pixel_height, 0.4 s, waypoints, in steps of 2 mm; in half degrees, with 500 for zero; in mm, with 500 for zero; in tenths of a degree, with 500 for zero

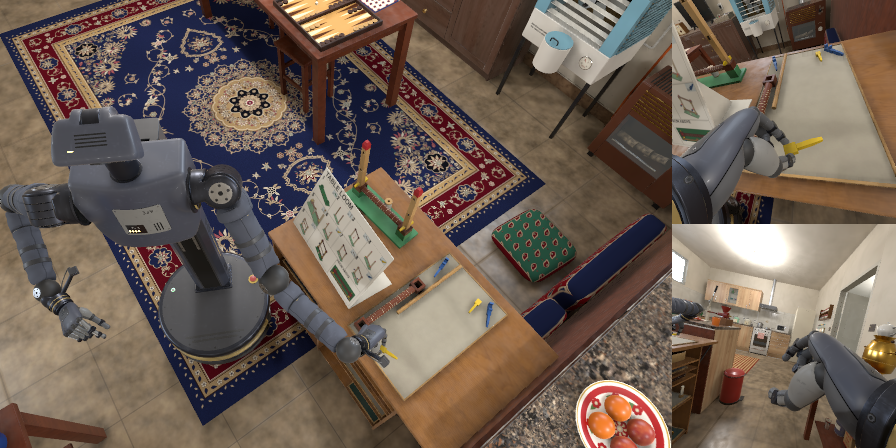R -656 1327 370, 77 58 -28, 29 -71 -65, 31, tips 15 15 124, 15 79 125, 7 44 74, -10 40 66, -21 39 60. L 207 1424 352, 30 94 -17, -48 0 -88, 6, tips 15 -32 125, 15 -61 126, 7 -44 65, -10 -41 58, -21 -41 52. Base. Camera 1499, 4 87 50, 100 -4 0

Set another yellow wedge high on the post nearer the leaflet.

R103330086500500500499t500500500i500500500m500500500r500500500l500500500 L380344049498502498494t500494499i501506498m500500500r500500500l500500499 B500500500
